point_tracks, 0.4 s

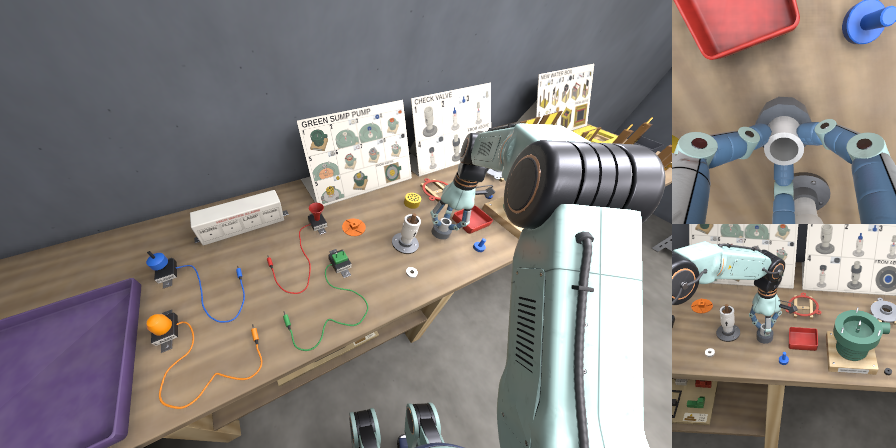R 347 -6 771, 0 68 73, -41 66 -62, 26, tips 0 -21 145, 18 10 145, -18 10 145. Camera 618, 0 -68 -73
0: (459.1, 191.5, 0.683)
1: (445.7, 216.3, 0.785)
2: (443.9, 225.8, 0.756)
3: (0.000, -0.021, 0.145)
4: (0.018, 0.010, 0.145)
5: (-0.018, 0.010, 0.145)

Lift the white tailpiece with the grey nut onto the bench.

0: (457.6, 194.8, 0.692)
1: (444.3, 220.4, 0.789)
2: (443.0, 226.8, 0.770)
3: (0.000, 0.000, 0.134)
4: (-0.008, -0.004, 0.128)
5: (0.008, -0.006, 0.128)
